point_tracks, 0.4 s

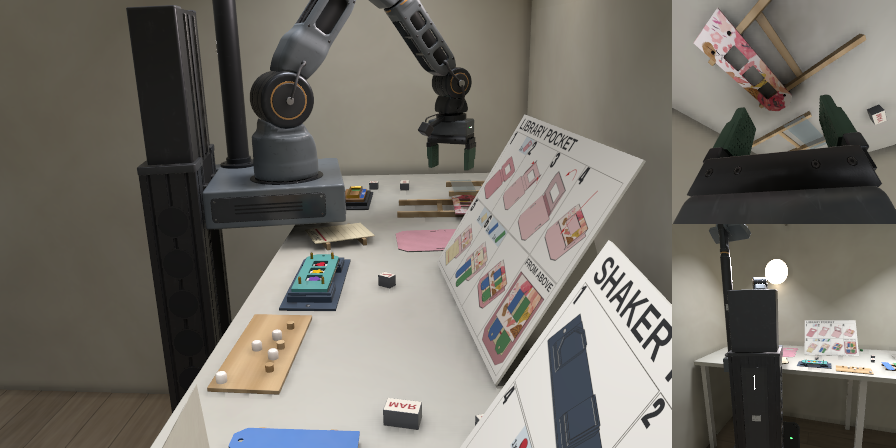R 275 -146 1481, 5 96 29, -83 -12 55, 80. Base. Camera 401, -5 -96 -28
0: (450.3, 111.2, 1.446)
1: (469.8, 163.3, 1.454)
2: (430.9, 160.4, 1.508)
base: (0.000, 0.000, 0.000)

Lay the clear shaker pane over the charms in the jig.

0: (456.2, 116.5, 1.546)
1: (475.6, 164.0, 1.567)
2: (436.0, 163.4, 1.596)
